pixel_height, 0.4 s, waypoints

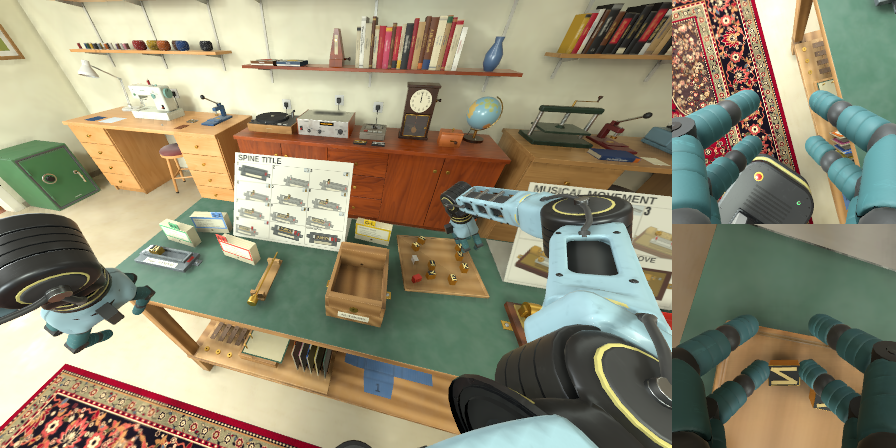R 446 541 542, 47 88 4, 9 0 -100, 32, tips 19 -24 131, 19 24 131, -19 18 131, -19 -18 131. L -372 359 191, -42 88 22, 47 0 88, 32, tips 19 24 131, 19 -24 131, -19 -24 131, -19 24 131. Base. Head -29 40. Camera 579, 0 64 77, 100 0 0

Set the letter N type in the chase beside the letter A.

R467240050500500500501t500500500i500500499m500485495r500515495 L113313220500500500499i500500500m500500500r500500500
